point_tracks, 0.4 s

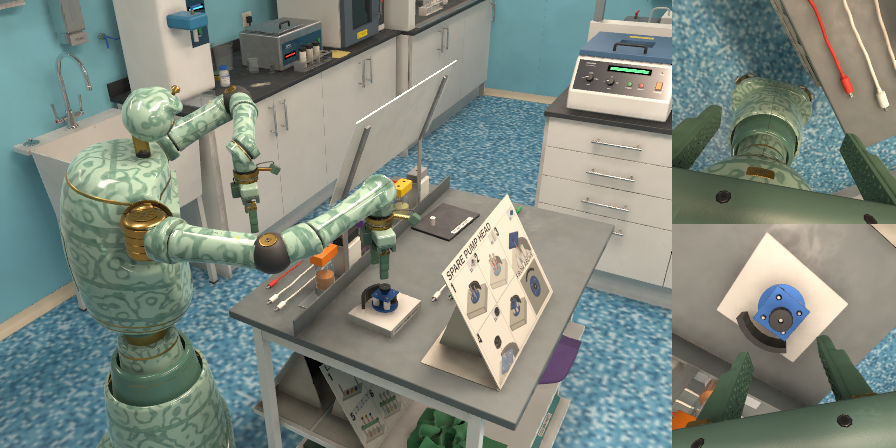R 108 106 1576, 4 87 50, 26 47 -84, 60. L -238 -16 1790, 4 87 49, 26 47 -84, 110. Base. Camera 1030, -4 -87 -49
0: (378.3, 223.9, 1.516)
1: (373.5, 257.4, 1.609)
2: (383.7, 274.4, 1.542)
10: (245.9, 179.0, 1.731)
11: (253.9, 228.4, 1.735)
12: (247.2, 207.1, 1.845)
base: (0.000, 0.000, 0.000)

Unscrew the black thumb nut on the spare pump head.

0: (378.5, 223.7, 1.518)
1: (374.6, 257.0, 1.612)
2: (383.6, 274.2, 1.545)
10: (245.7, 179.0, 1.730)
11: (253.7, 228.4, 1.735)
12: (247.1, 207.1, 1.845)
